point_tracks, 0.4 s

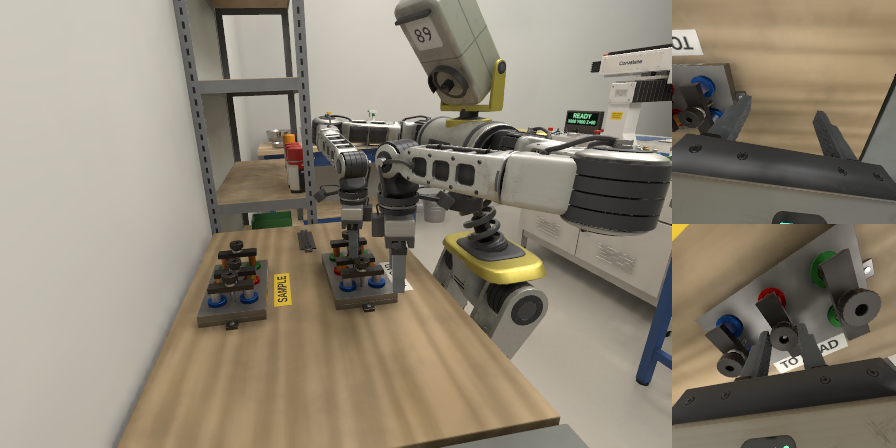R 46 62 879, 4 94 33, 13 -34 93, 33. L 111 90 653, 4 94 33, -8 33 -94, 80. Base. Camera 440, -4 -94 -33
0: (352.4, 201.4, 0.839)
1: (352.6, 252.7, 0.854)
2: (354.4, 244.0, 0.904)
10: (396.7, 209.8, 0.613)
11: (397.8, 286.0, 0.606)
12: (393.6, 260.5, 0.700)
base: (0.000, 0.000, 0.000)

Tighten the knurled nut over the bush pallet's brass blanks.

0: (352.1, 201.4, 0.839)
1: (347.7, 253.2, 0.852)
2: (358.7, 243.4, 0.906)
10: (396.7, 209.8, 0.613)
11: (397.7, 286.0, 0.606)
12: (393.6, 260.5, 0.700)
